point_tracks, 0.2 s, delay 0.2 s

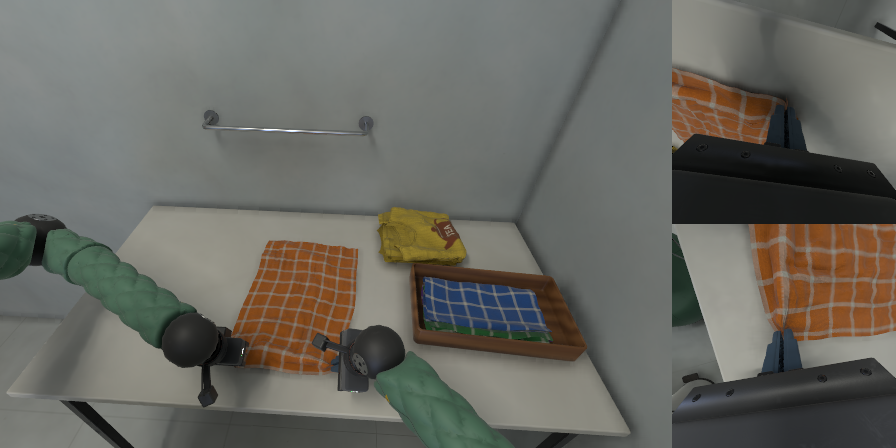R 2 313 746, -34 46 82, 5 -86 50, 3. L -228 301 752, 9 50 86, -99 -1 11, 3. Base. Camera 745, 2 -77 -64
0: (357.3, 357.6, 0.648)
1: (335.5, 370.2, 0.740)
2: (336.1, 359.0, 0.752)
10: (210.8, 348.0, 0.649)
11: (227.7, 357.6, 0.753)
12: (237.5, 358.2, 0.751)
base: (0.000, 0.000, 0.000)

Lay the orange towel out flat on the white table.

0: (356.5, 357.0, 0.649)
1: (334.8, 370.3, 0.741)
2: (335.5, 357.9, 0.754)
10: (210.4, 348.0, 0.650)
11: (226.8, 357.6, 0.754)
12: (237.7, 358.2, 0.752)
